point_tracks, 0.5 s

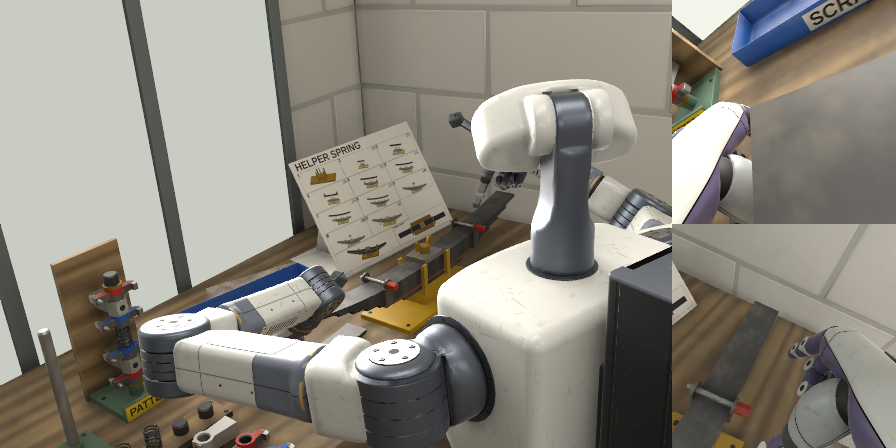R 341 -66 1648, -15 82 56, 65 -35 68, 72, tips 15 -12 123, 15 106 124, 6 44 74, -10 40 66, -21 39 60. L -95 278 1402, 10 92 38, 87 11 -48, 43, tips 17 -17 124, 24 -74 126, 6 -76 125, -10 -41 61, -21 -40 55. Base. Camera 1598, -9 -92 -38
0: (505.0, 145.0, 1.581)
1: (479.3, 199.6, 1.617)
2: (500.7, 186.3, 1.679)
3: (0.015, -0.012, 0.123)
4: (0.015, 0.106, 0.124)
5: (0.006, 0.044, 0.074)
6: (-0.010, 0.040, 0.066)
7: (-0.021, 0.039, 0.060)
10: (275.9, 315.8, 1.357)
11: (298.4, 375.4, 1.387)
12: (270.1, 368.6, 1.417)
13: (0.017, -0.017, 0.124)
14: (0.024, -0.074, 0.126)
15: (0.006, -0.076, 0.125)
16: (-0.010, -0.041, 0.061)
17: (-0.021, -0.040, 0.055)
base: (0.000, 0.000, 0.000)

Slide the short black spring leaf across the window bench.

0: (504.8, 145.1, 1.582)
1: (479.1, 199.7, 1.618)
2: (500.5, 186.4, 1.680)
4: (0.016, 0.106, 0.124)
10: (276.0, 316.5, 1.357)
11: (302.2, 377.0, 1.384)
12: (266.7, 368.4, 1.422)
13: (0.015, -0.008, 0.124)
14: (0.023, -0.085, 0.125)
15: (0.006, -0.086, 0.125)
16: (-0.010, -0.041, 0.063)
17: (-0.021, -0.040, 0.057)
